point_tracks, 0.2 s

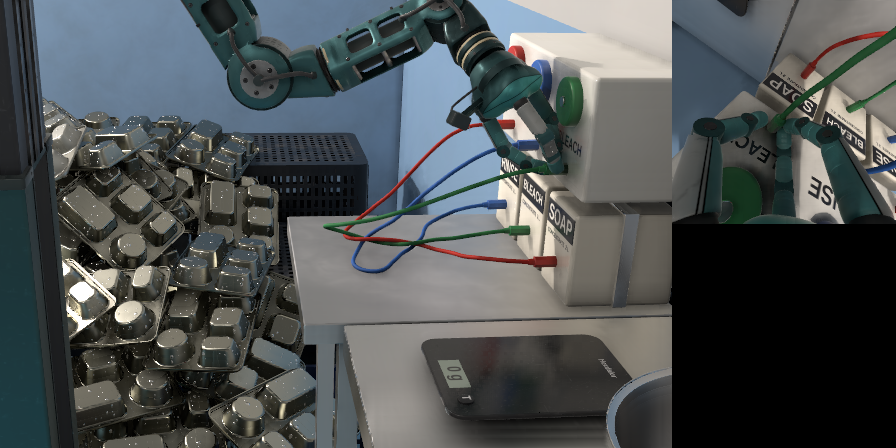R 280 -83 1188, 54 82 20, -8 -18 98, 15, tips 0 -30 151, 7 4 152, -7 4 154. Base. Camera 1414, 2 -94 -35
0: (500.5, 83.5, 1.165)
1: (550.6, 161.7, 1.171)
2: (542.5, 158.7, 1.205)
3: (0.000, -0.030, 0.151)
4: (0.007, 0.004, 0.152)
5: (-0.007, 0.004, 0.154)
base: (0.000, 0.000, 0.000)

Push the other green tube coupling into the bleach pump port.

0: (497.2, 77.9, 1.162)
1: (550.3, 157.6, 1.156)
2: (536.5, 152.7, 1.215)
3: (0.000, -0.029, 0.153)
4: (0.025, 0.014, 0.152)
5: (-0.030, 0.017, 0.151)
